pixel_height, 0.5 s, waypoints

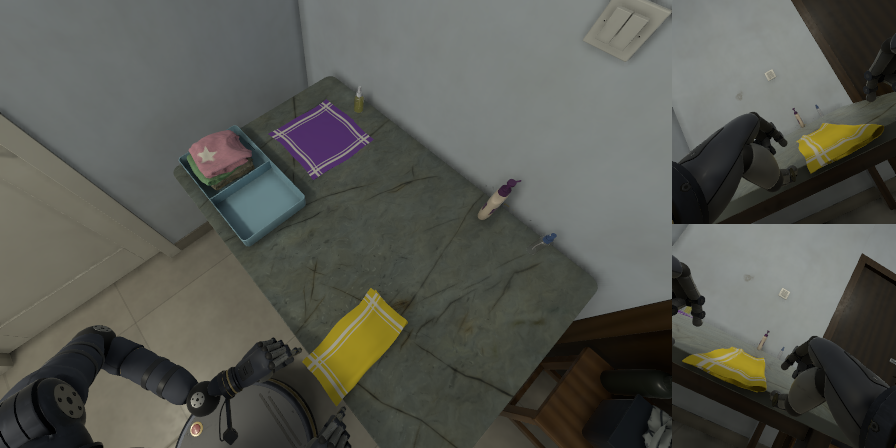R -15 838 -94, 45 58 68, 45 -80 39, 22, tips 15 21 124, 15 73 126, 6 43 74, -10 41 66, -22 39 59. L -126 837 37, 73 59 33, -46 79 -39, 20, tips 15 -22 124, 15 -71 126, 7 -43 74, -10 -40 66, -21 -39 60. Base. Camera 876, -2 90 44, 100 2 0

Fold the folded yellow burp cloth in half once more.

R325408002525485483499t500500500i500500500m500500499r500500500l500500500 L297369002512516471501t500500500i500500500m500500500r500500500l500500499 B500500500
